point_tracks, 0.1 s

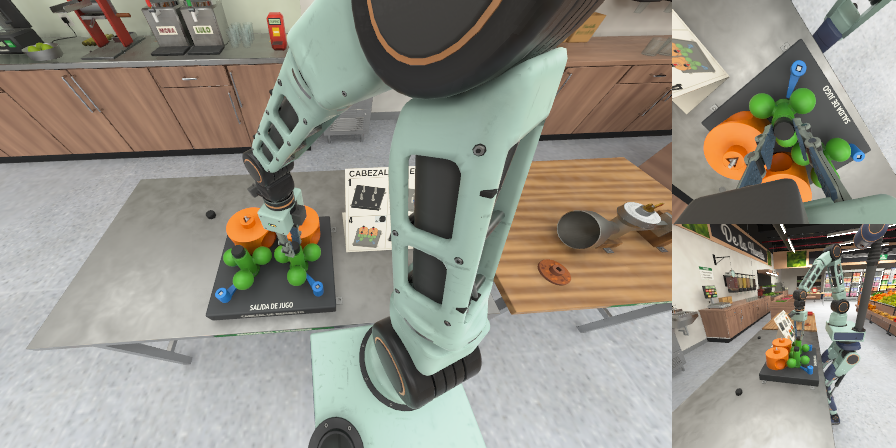R -121 57 624, 0 60 80, -31 76 -57, 33. Base. Camera 671, 0 -61 -80
0: (284.0, 216.8, 0.527)
1: (295.6, 236.0, 0.639)
2: (287.5, 251.6, 0.608)
base: (0.000, 0.000, 0.000)

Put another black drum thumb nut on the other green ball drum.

0: (283.8, 217.1, 0.530)
1: (296.4, 234.2, 0.645)
2: (286.2, 253.9, 0.606)
